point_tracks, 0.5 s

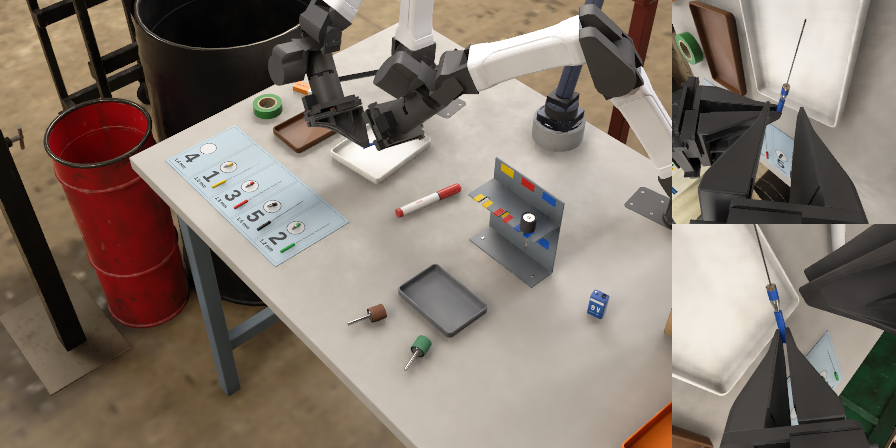R 55 -158 1723, 28 96 8, 26 1 -97, 5. L 103 -170 1701, -50 31 81, 39 91 -10, 24. Camera 1175, -5 -70 -71
0: (346.2, 79.5, 1.713)
1: (362.0, 140.9, 1.735)
2: (365.8, 139.9, 1.711)
10: (426.5, 106.6, 1.604)
11: (394.3, 143.4, 1.699)
12: (384.9, 122.2, 1.704)

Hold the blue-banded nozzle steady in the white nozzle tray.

0: (346.2, 79.4, 1.712)
1: (362.2, 140.8, 1.733)
2: (365.5, 139.9, 1.712)
10: (424.9, 107.2, 1.609)
11: (392.8, 142.6, 1.705)
12: (384.5, 124.3, 1.709)
